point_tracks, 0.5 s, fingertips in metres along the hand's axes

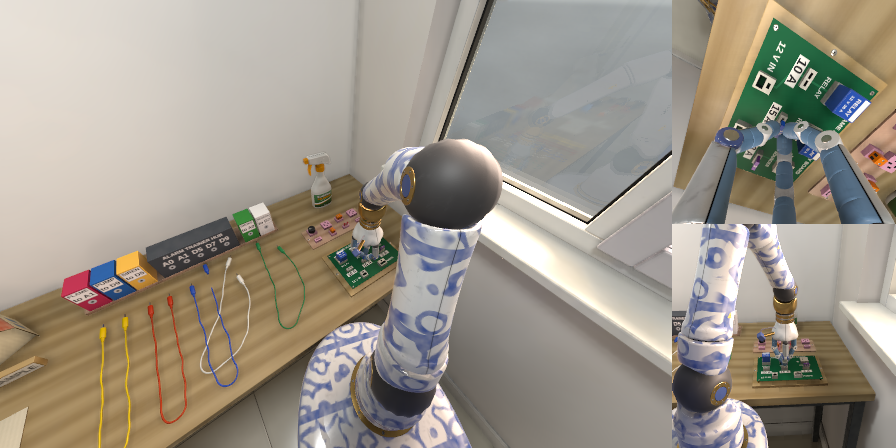R 95 99 748, 0 68 73, -55 -61 57, 2, tips 0 -14 146, 6 3 146, -6 4 146. Camera 1538, 0 -69 -73
0: (367.4, 228.8, 0.661)
1: (365.6, 255.0, 0.742)
2: (361.5, 250.4, 0.754)
3 thumb: (0.000, -0.014, 0.146)
4 index: (0.006, 0.003, 0.146)
5 middle: (-0.006, 0.004, 0.146)

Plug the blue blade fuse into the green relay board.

0: (367.4, 229.6, 0.668)
1: (365.5, 255.7, 0.748)
2: (361.8, 251.7, 0.760)
3 thumb: (0.000, -0.005, 0.142)
4 index: (-0.005, -0.003, 0.139)
5 middle: (0.005, -0.002, 0.139)
